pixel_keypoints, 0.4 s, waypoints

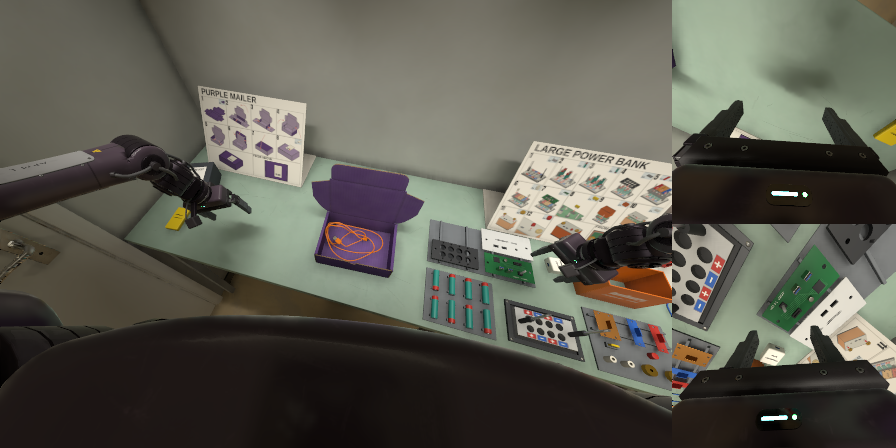R 587 116 619, 8 35 94, -47 -81 34, 71. L -329 -34 695, 18 33 92, -98 17 13, 110. Base. Head 6 58. Camera 699, 0 -52 -85

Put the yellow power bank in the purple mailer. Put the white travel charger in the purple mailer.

R757534556733579529712534544 L337448547345492514381459569 B500500500 E500500
